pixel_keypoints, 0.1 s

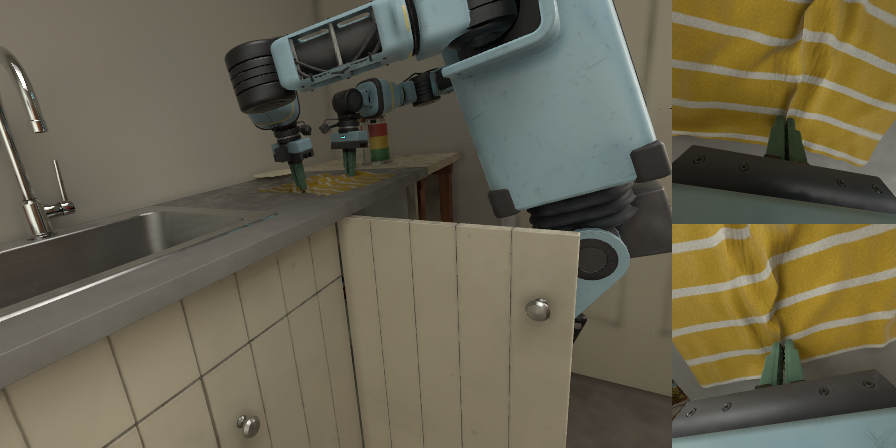R 44 -158 1078, 5 98 20, -72 -11 69, 5. L -94 -105 948, 22 91 35, 72 9 -69, 2. Base. Camera 1064, -12 -96 -26

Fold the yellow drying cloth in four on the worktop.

R511355498517414494509415500 L453367494466433497463433491 B500500500
